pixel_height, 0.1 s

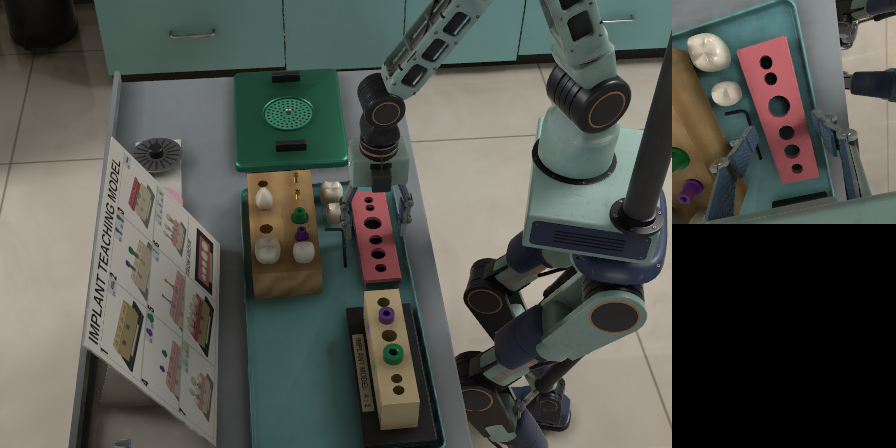R 66 1276 1263, -1 100 0, 100 1 10, 82. Camera 1318, 0 71 71, 100 0 0

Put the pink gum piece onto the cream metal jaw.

R374227037500500500500
